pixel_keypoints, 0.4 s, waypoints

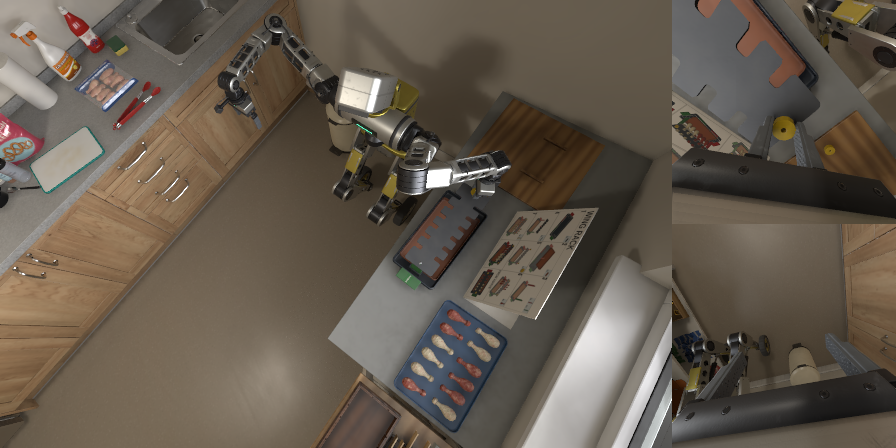R -366 -442 1357, 9 32 94, -77 -57 27, 110. L 507 -118 1173, 9 32 94, 13 -94 30, 29. Base. Camera 1281, -9 -32 -94

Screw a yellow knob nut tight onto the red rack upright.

R402313500 L649428500643446495634453505
